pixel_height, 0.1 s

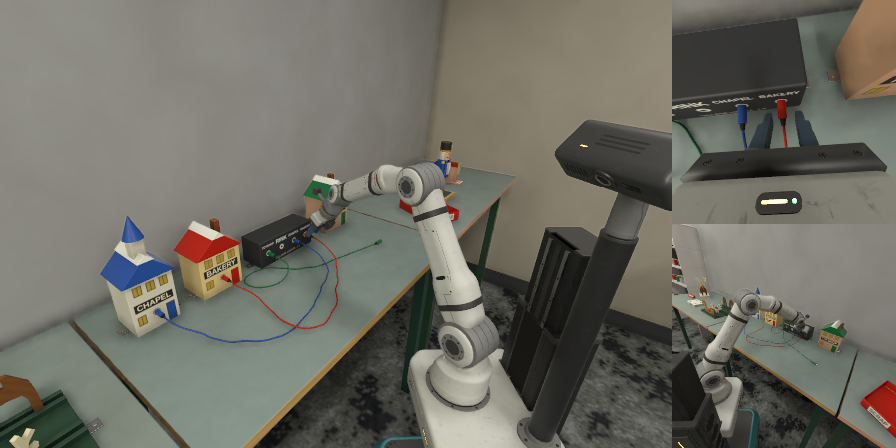R -81 602 1212, -46 81 38, 64 0 77, 32. Base. Camera 673, 1 42 91, 100 -2 0

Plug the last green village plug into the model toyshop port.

R320228089500515500500 B500500500
